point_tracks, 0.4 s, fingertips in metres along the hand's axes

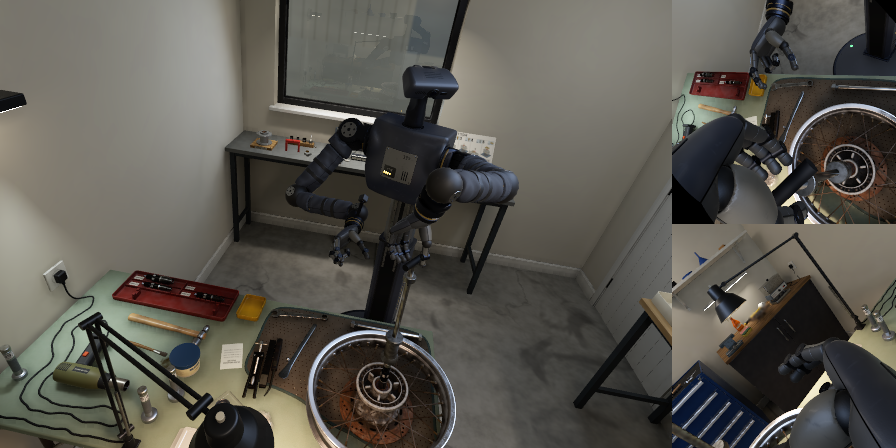R 55 107 1167, 35 73 -59, -91 13 -38, 75, tips 15 2 124, 24 92 126, 6 92 125, -10 41 65, -22 39 59. L 189 85 906, 9 96 28, 57 18 -80, 37, tips 16 -21 124, 21 -73 125, 4 -72 125, -13 -72 121, -28 -74 109. Base. Camera 1157, 11 -83 -54
0: (338.8, 228.9, 1.237)
1: (366.0, 254.7, 1.185)
2: (338.8, 259.8, 1.148)
3 thumb: (0.015, 0.002, 0.124)
4 index: (0.024, 0.092, 0.126)
5 middle: (0.006, 0.092, 0.125)
6 ring: (-0.010, 0.041, 0.065)
7 little: (-0.022, 0.039, 0.059)
10: (411.5, 210.3, 0.872)
11: (421.8, 261.1, 0.883)
12: (404.6, 255.1, 0.929)
13 thumb: (0.016, -0.021, 0.124)
14 index: (0.021, -0.073, 0.125)
15 middle: (0.004, -0.072, 0.125)
16 ring: (-0.013, -0.072, 0.121)
17 little: (-0.028, -0.074, 0.109)
base: (0.000, 0.000, 0.000)

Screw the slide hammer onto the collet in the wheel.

0: (339.0, 228.9, 1.237)
1: (366.0, 254.7, 1.185)
2: (338.9, 259.8, 1.148)
7 little: (-0.021, 0.039, 0.059)
10: (412.2, 206.1, 0.865)
11: (423.1, 256.9, 0.878)
12: (405.6, 251.5, 0.921)
13 thumb: (0.015, -0.021, 0.124)
14 index: (0.021, -0.072, 0.125)
16 ring: (-0.012, -0.071, 0.121)
